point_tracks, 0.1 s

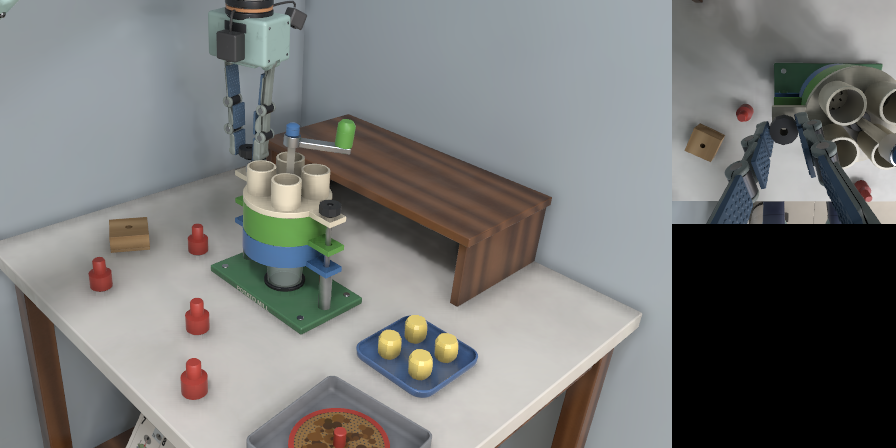R -125 -118 1045, -6 88 47, 86 29 -42, 28. Base. Camera 607, 6 -88 -48
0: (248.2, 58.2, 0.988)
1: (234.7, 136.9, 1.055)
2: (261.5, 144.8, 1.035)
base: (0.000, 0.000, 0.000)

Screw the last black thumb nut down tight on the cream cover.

0: (248.2, 58.9, 0.989)
1: (238.3, 138.6, 1.053)
2: (257.8, 144.3, 1.038)
